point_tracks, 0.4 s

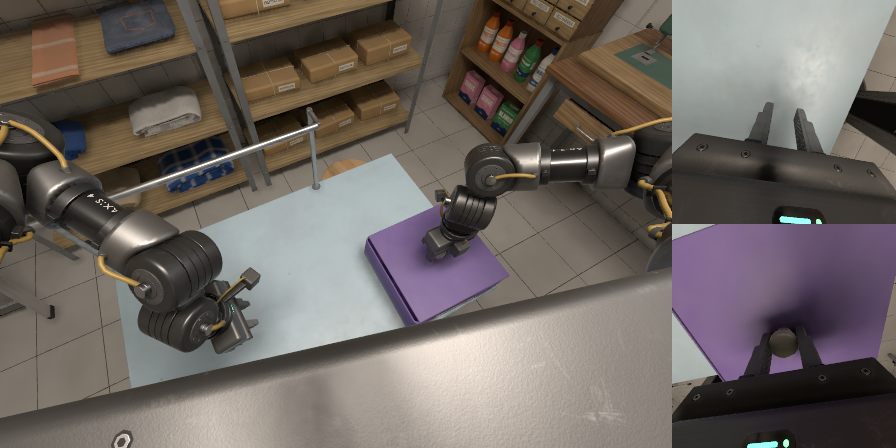R 252 73 757, 0 50 87, 90 -37 22, 33. L -176 180 607, 16 27 95, 50 81 -31, 30. Base. Head -12 60. Camera 797, 0 -50 -87
0: (453.1, 228.9, 0.653)
1: (427.9, 256.5, 0.751)
2: (445.7, 248.1, 0.763)
10: (214.2, 314.8, 0.493)
11: (251.6, 325.2, 0.599)
12: (241.2, 302.4, 0.615)
base: (0.000, 0.000, 0.000)
head: (-0.209, 1.047)

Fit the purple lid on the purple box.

0: (454.3, 231.2, 0.653)
1: (430.1, 257.8, 0.751)
2: (444.6, 251.1, 0.761)
10: (214.5, 314.6, 0.493)
11: (251.8, 325.1, 0.599)
12: (241.5, 302.3, 0.615)
head: (-0.212, 1.046)
